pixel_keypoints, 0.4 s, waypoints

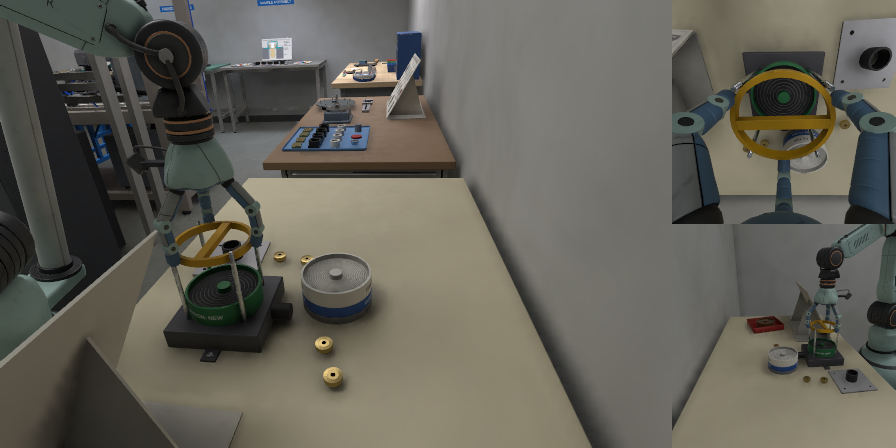R -184 19 565, 4 88 47, 61 -39 69, 113, tips 0 -66 147, 56 32 147, -55 32 147. Base. Camera 431, -5 -88 -47

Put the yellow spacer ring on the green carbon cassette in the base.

R363413509345552519410503499t500514501i479489500m521490500 B500500500
